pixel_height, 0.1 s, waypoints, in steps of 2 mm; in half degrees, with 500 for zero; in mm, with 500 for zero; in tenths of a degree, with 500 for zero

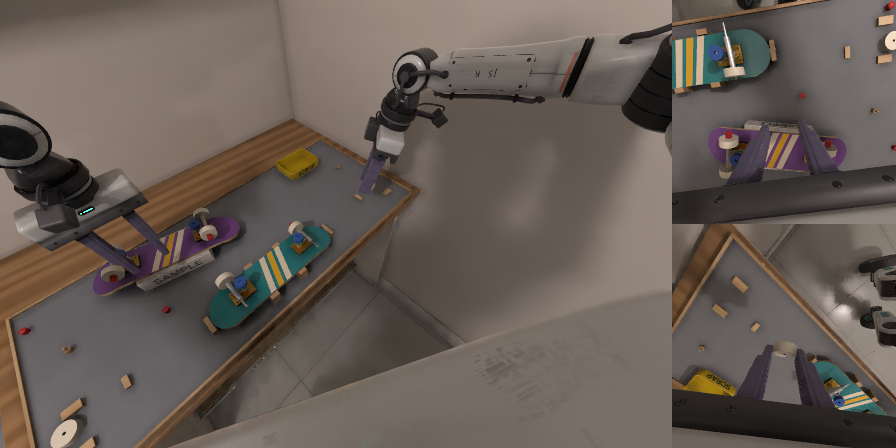R 74 412 455, -23 97 3, -13 0 -99, 35. L -361 402 237, 0 100 0, -69 0 -72, 44. Base. Camera 1348, 0 79 62, 100 0 0

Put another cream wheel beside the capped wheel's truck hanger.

R361186468500470490490 L146256473 B500500500
